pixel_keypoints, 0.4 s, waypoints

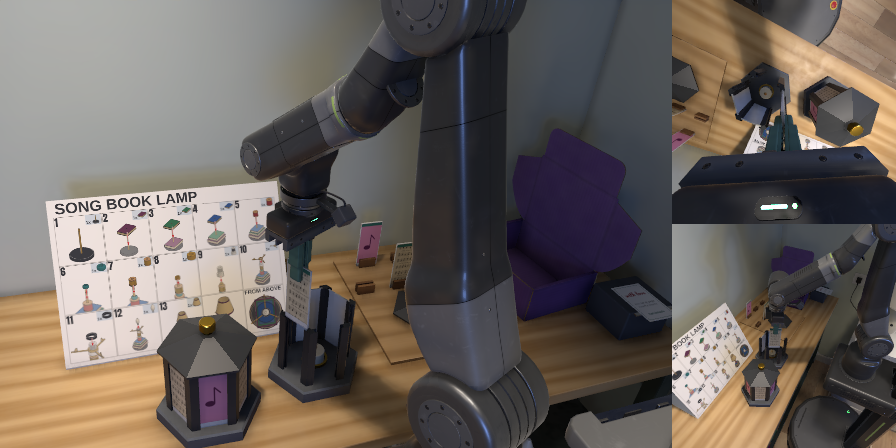R -59 76 991, -7 86 51, -65 35 -68, 2. Base. Camera 1633, 8 -85 -52

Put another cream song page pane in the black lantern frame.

R465528538466613537455623534 B500500500
